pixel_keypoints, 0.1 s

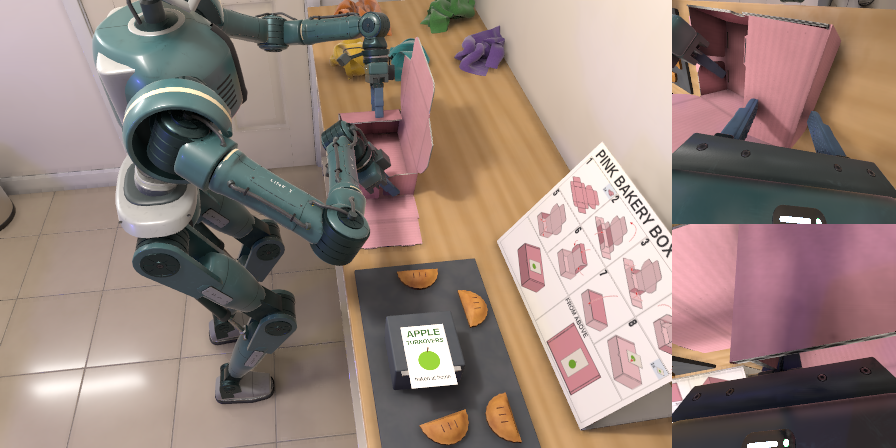R 136 -82 1264, 62 48 62, -10 -74 67, 2. L 106 -289 1372, 6 96 29, -4 -29 96, 70. Base. Camera 917, -3 -67 -74

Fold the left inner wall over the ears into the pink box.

R525408503557452504556445500 L541268479538327500542348504
